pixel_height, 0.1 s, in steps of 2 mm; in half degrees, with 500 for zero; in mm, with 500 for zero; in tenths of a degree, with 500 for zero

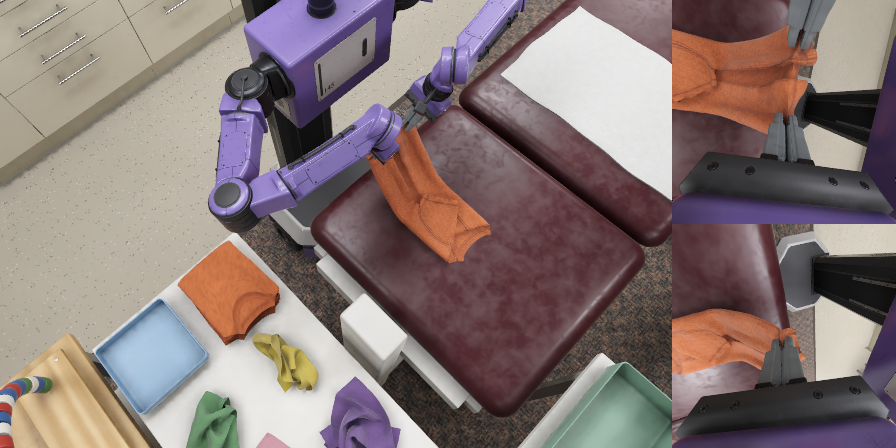R 60 1068 655, 1 95 30, -67 -22 71, 5. L 145 1068 735, -39 92 -8, -67 -22 71, 6. Base. Camera 2024, -3 92 40, 100 4 0

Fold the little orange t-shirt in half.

R368145478503500504495 L401117478503500503499 B500500500
